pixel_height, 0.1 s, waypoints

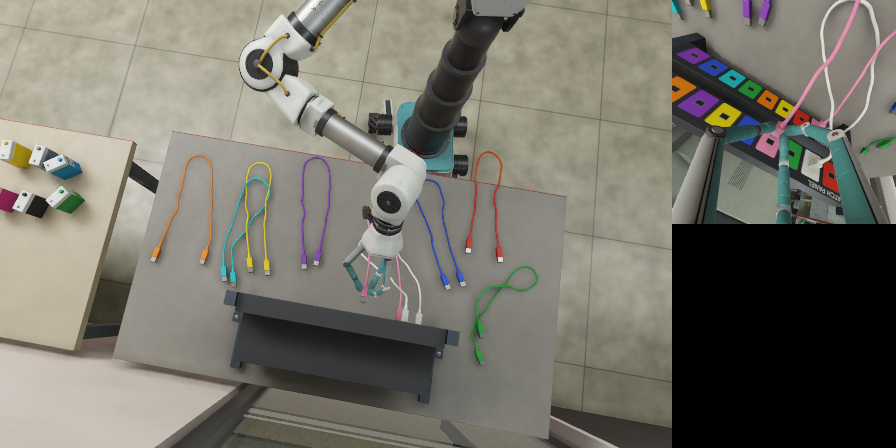R 73 1037 56, -12 81 -57, 98 3 -17, 7, tips 0 -20 198, 5 2 198, -4 2 197. Base. Camera 1218, 0 98 20, 100 0 0

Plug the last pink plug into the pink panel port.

R368291181500500500501t500520494i489484492m510484493 B500500500
